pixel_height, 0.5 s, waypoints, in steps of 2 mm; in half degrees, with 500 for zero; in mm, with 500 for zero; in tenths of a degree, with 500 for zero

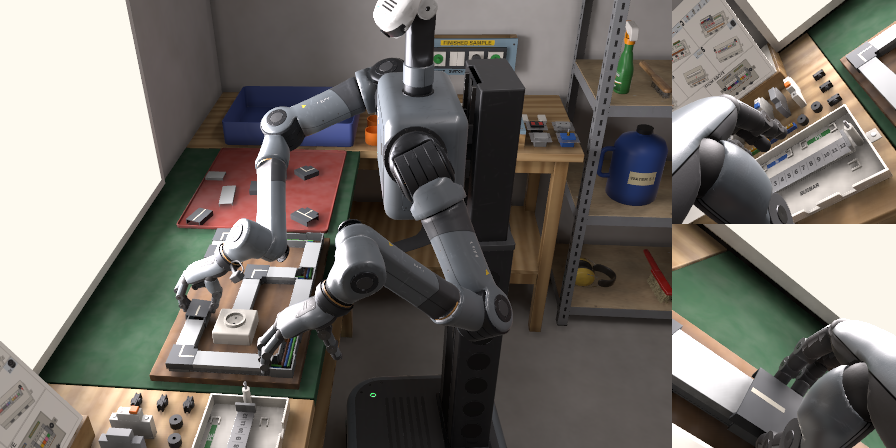R -347 978 1196, -14 99 -1, -98 -14 11, 41, tips 16 19 123, 26 76 125, 6 76 125, -13 42 57. L -88 815 856, 0 100 0, 100 0 0, 96, tips 17 13 122, 29 -106 123, 6 -107 125, -18 -107 121. Base. Camera 1839, -2 54 84, 100 4 0

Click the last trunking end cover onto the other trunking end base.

R197307428500500496486t504533490i499482496m500482495r500500500 L301354512 B500500500
